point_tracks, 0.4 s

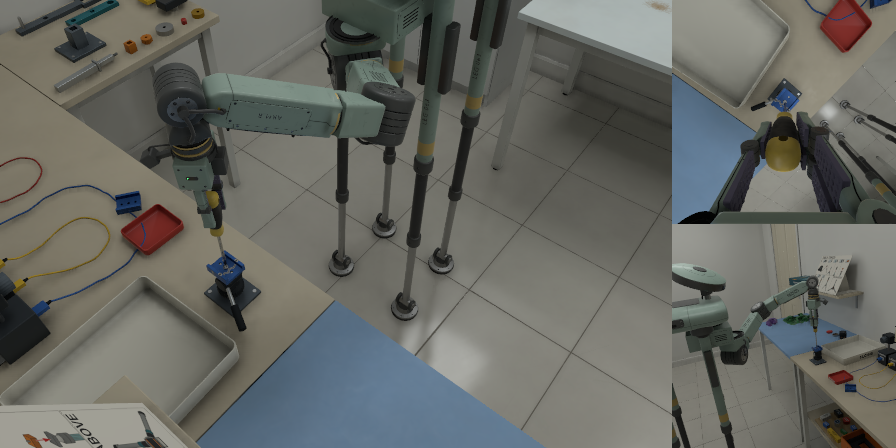R -218 -24 1019, 2 64 76, 1 -77 64, 31. Base. Camera 1025, -1 -65 -76
0: (195.5, 158.7, 0.927)
1: (207.0, 220.2, 1.002)
2: (211.3, 198.3, 1.035)
base: (0.000, 0.000, 0.000)

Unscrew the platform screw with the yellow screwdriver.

0: (193.9, 158.5, 0.928)
1: (202.5, 211.6, 1.016)
2: (212.8, 206.5, 1.023)
